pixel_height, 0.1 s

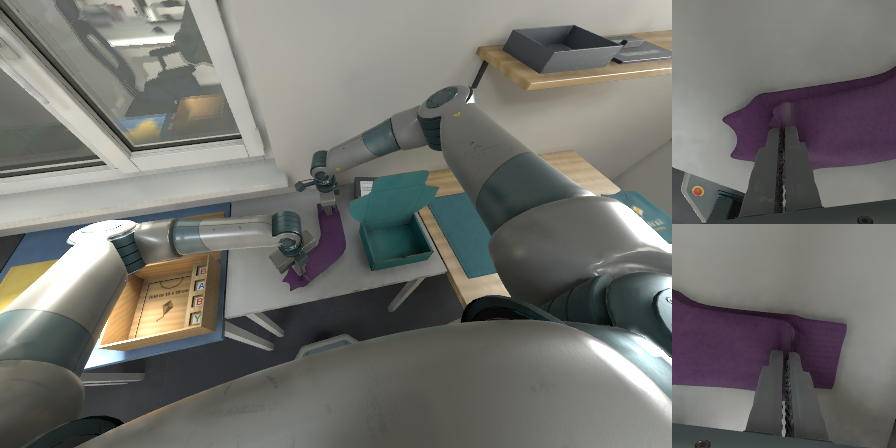R -28 713 538, 3 99 11, -15 -10 98, 4. L -119 712 288, 0 100 0, 73 0 68, 4. Base. Head -15 56. Camera 747, 0 83 55, 100 0 0

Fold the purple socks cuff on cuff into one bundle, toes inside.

R327212020489500504501 L299270020500500500501 B500500500
